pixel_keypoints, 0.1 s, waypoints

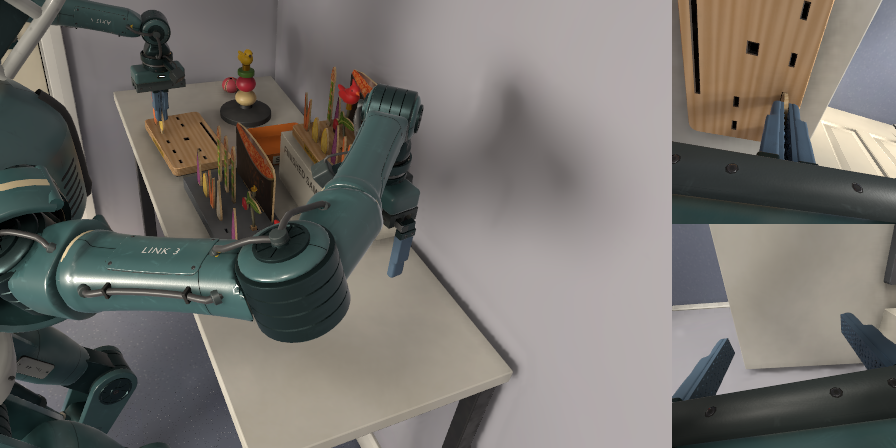R 48 27 855, -10 78 62, -56 -56 61, 110. L -413 -259 1409, -11 78 61, -86 23 -45, 3. Base. Camera 783, 10 -78 -62

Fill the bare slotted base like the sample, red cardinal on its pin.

L322269504323341504330339502 B500500500
